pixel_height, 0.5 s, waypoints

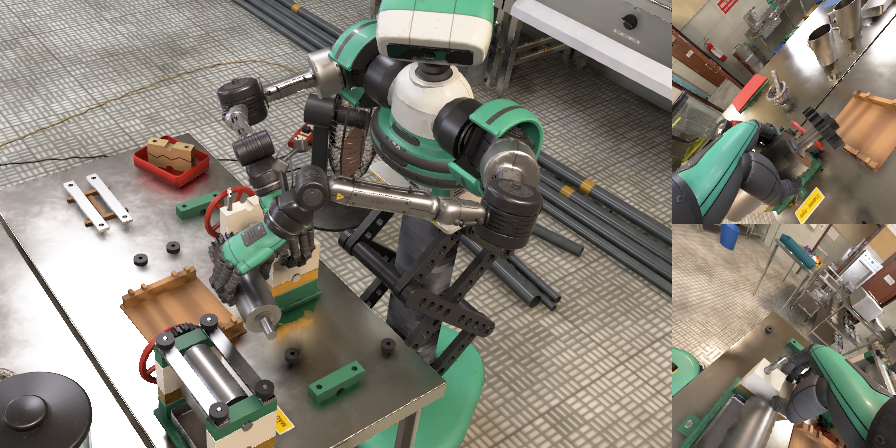R -4 1052 1229, 2 100 0, 68 -1 -74, 23, tips 15 28 124, 21 66 125, 4 65 125, -13 64 122, -28 63 110. L -85 948 1016, 1 100 0, 94 -1 33, 40, tips 19 -18 124, 21 -74 125, 4 -72 126, -13 -74 122, -28 -77 109. Base. Camera 1183, 5 62 78, 100 -7 0

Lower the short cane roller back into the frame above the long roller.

R294252129500500500507t500496500i500504500m500504500r500503500l500505500 L243281243500499500486t502449477i499531490m501516494r500507498l501504500 B500500500
